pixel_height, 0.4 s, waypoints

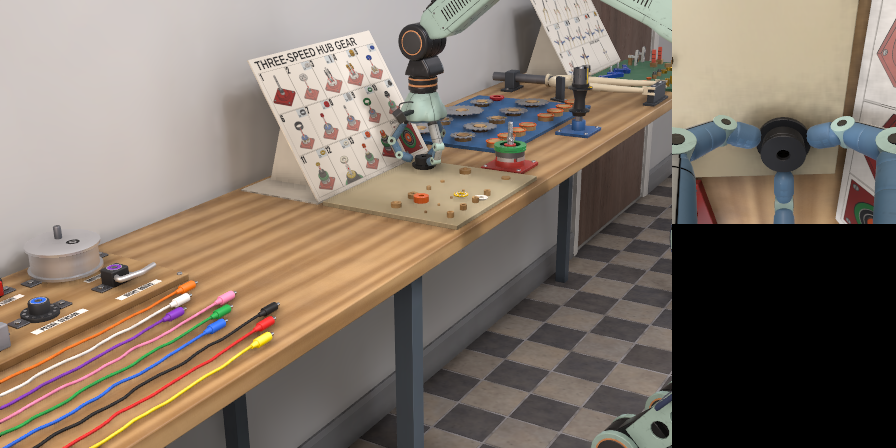R 162 530 1886, 0 100 0, -39 0 92, 44, tips 0 -30 133, 26 15 132, -26 15 133. Base. Camera 551, -1 33 94, 100 4 0

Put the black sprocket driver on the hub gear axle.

R423161020500500500484t500506500i492496500m507496501
